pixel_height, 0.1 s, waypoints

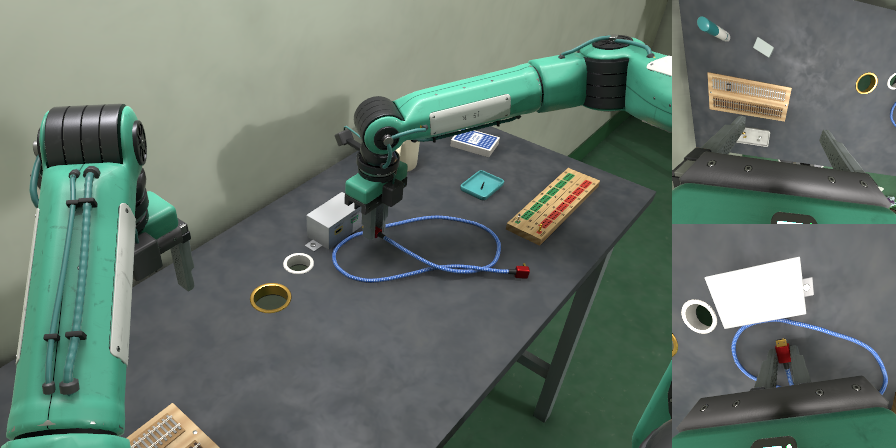R 70 696 846, 0 100 0, 67 0 74, 19. L -215 502 472, 0 100 0, 67 0 74, 110. Camera 741, 0 63 78, 100 0 0

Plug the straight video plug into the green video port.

R373226044500500500481 L139307239500500500500
